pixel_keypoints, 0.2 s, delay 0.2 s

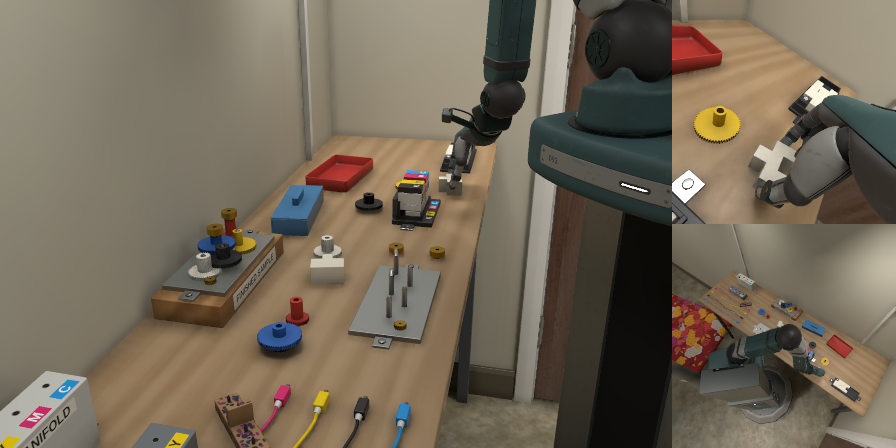R 245 -99 1385, -27 87 41, 10 -40 91, 31, tips 15 14 125, 14 78 126, 6 43 74. Base. Camera 499, -3 -92 -40

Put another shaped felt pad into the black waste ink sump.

R629347502615433506613425495t501509498i502490498m500500495 B500500500
